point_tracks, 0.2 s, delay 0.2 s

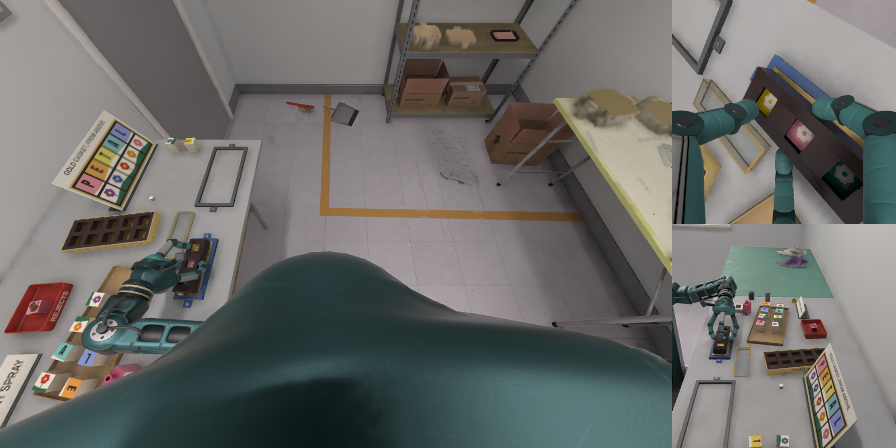R -427 101 649, 6 -19 98, 6 98 19, 57, tips 0 -35 152, 33 19 152, -32 19 152. Base. Camera 678, 0 -45 -89
0: (152.1, 275.2, 0.531)
1: (185.3, 245.0, 0.642)
2: (190.2, 270.2, 0.656)
3: (0.000, -0.035, 0.152)
4: (0.033, 0.019, 0.152)
5: (-0.032, 0.019, 0.152)
base: (0.000, 0.000, 0.000)

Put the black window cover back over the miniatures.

0: (158.5, 277.2, 0.538)
1: (187.9, 246.4, 0.647)
2: (191.7, 270.3, 0.663)
4: (0.032, 0.019, 0.152)
5: (-0.031, 0.018, 0.152)
